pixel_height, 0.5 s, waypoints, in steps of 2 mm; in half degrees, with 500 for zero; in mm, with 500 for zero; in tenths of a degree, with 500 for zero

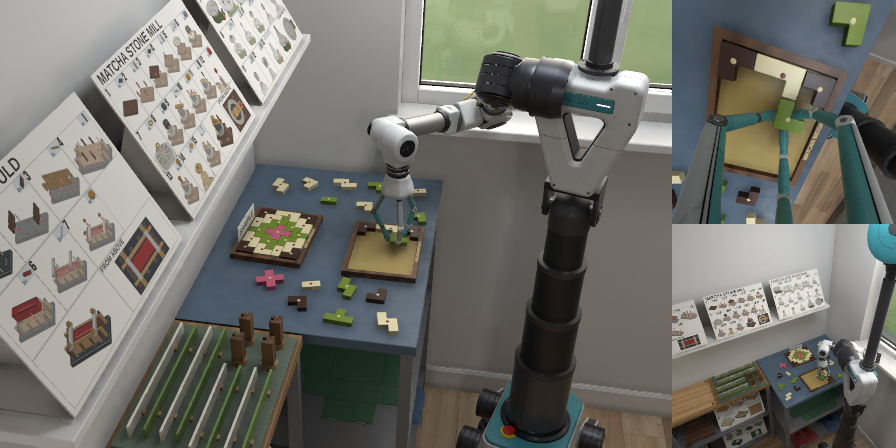R 159 1283 1873, 1 100 0, 92 -1 -39, 27, tips 0 -21 199, 17 9 200, -17 9 199. Base. Camera 2198, 0 55 83, 100 0 0

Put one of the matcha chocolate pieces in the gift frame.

R395241452500500500485t500503499i495498499m504498499 B500500500
